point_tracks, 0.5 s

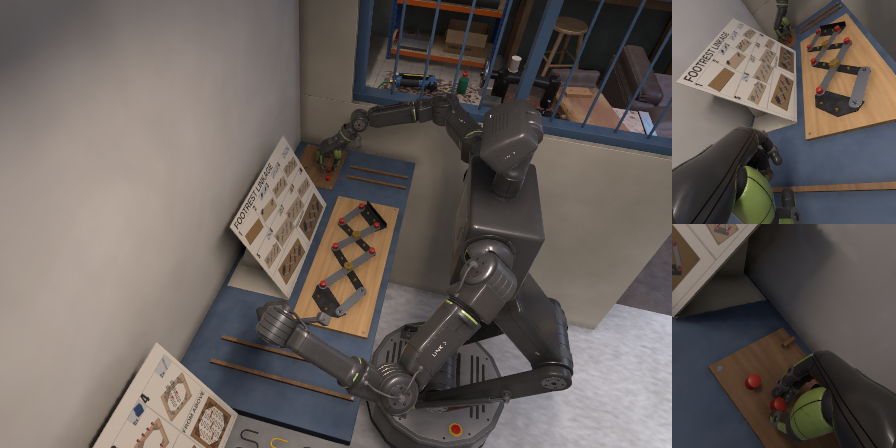R -26 -211 1784, -3 70 71, -100 4 -9, 12, tips 15 32 125, 24 58 126, 6 59 126, -10 40 66, -21 39 59. L -132 267 1174, -4 70 71, 17 71 -69, 18, tips 17 -24 106, 17 -70 108, 6 -43 74, -10 -40 66, -21 -39 60. Base. Camera 1950, 4 -70 -71
0: (328.7, 140.5, 1.698)
1: (332.2, 166.7, 1.785)
2: (323.7, 167.0, 1.782)
3: (0.015, 0.032, 0.125)
4: (0.024, 0.058, 0.126)
5: (0.006, 0.059, 0.126)
6: (-0.010, 0.040, 0.066)
7: (-0.021, 0.039, 0.059)
10: (279.5, 303.0, 1.088)
11: (282.4, 337.8, 1.161)
12: (281.0, 324.6, 1.187)
13: (0.017, -0.024, 0.106)
14: (0.017, -0.070, 0.108)
15: (0.006, -0.043, 0.074)
16: (-0.010, -0.040, 0.066)
17: (-0.021, -0.039, 0.060)
base: (0.000, 0.000, 0.000)

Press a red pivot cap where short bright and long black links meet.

0: (328.7, 140.6, 1.698)
1: (330.6, 166.8, 1.785)
2: (325.3, 167.0, 1.783)
3: (0.016, 0.043, 0.122)
4: (0.023, 0.053, 0.124)
5: (0.006, 0.055, 0.124)
6: (-0.010, 0.040, 0.063)
7: (-0.020, 0.039, 0.056)
10: (279.4, 302.9, 1.088)
11: (282.3, 337.8, 1.161)
12: (280.9, 324.6, 1.187)
13: (0.016, -0.023, 0.106)
14: (0.017, -0.071, 0.108)
16: (-0.010, -0.040, 0.065)
